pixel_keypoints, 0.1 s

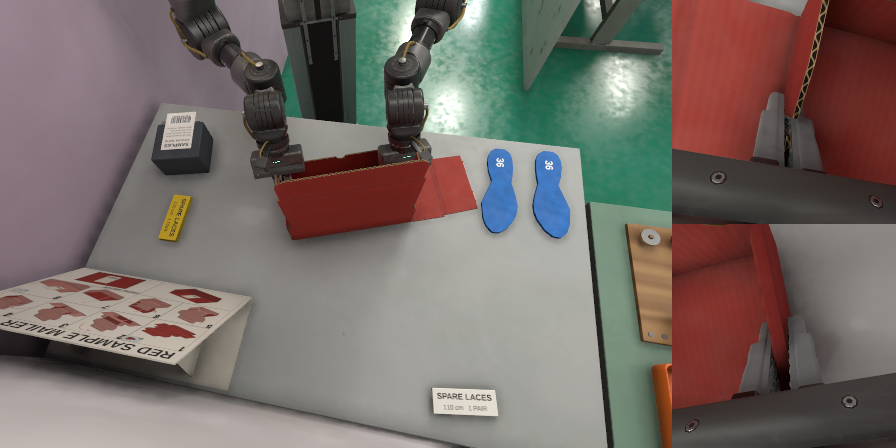R -115 -60 849, 13 80 59, -99 15 0, 9. L 164 -81 875, 12 76 64, -99 16 -2, 3. Base. Camera 798, -6 -40 -92

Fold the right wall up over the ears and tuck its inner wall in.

R439398510455465511445467511 L566386506557454506575448506 B500500500
